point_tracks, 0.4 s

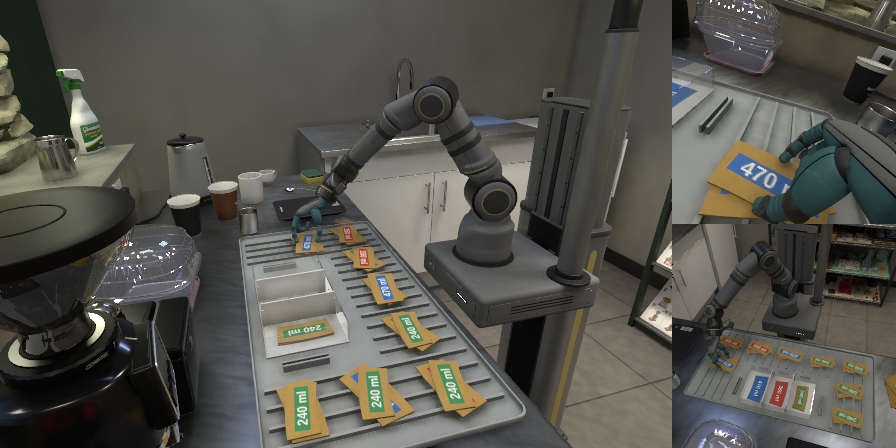R -77 40 1114, 2 100 -8, -100 3 3, 28, tips 13 12 105, 13 67 105, 5 37 57. Base. Camera 509, -3 -92 -40
0: (305.2, 193.4, 1.123)
1: (315.0, 237.6, 1.113)
2: (297.2, 238.1, 1.115)
3: (0.013, 0.012, 0.105)
4: (0.013, 0.067, 0.105)
5: (0.005, 0.037, 0.057)
base: (0.000, 0.000, 0.000)

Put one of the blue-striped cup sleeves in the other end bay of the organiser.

0: (304.8, 191.7, 1.124)
1: (312.0, 235.9, 1.110)
2: (299.7, 236.3, 1.111)
3: (0.013, 0.021, 0.104)
4: (0.014, 0.057, 0.104)
5: (0.005, 0.037, 0.054)
